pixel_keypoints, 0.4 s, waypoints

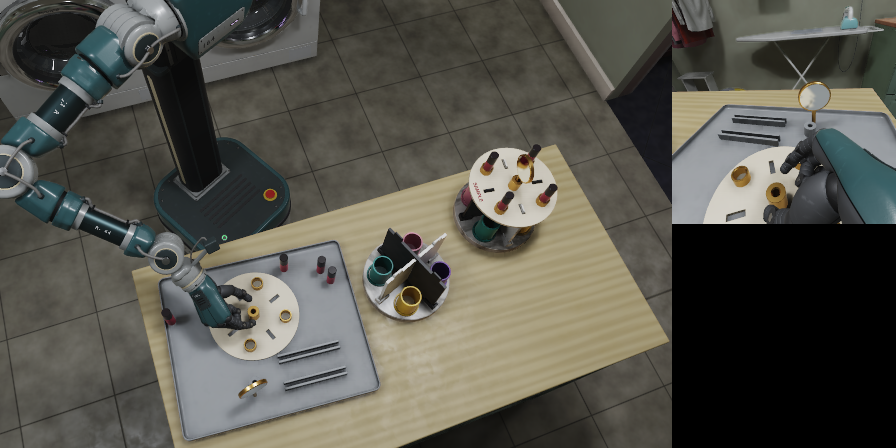R -188 187 1333, 60 21 77, 20 89 -40, 24, tips 15 20 125, 15 74 126, 6 44 74, -10 40 66, -21 39 60. Base. Camera 2175, 7 -41 -91

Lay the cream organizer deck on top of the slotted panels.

R374622516414620513416642517t500507500i500494500m500500500r500500500l500500500 B500500500
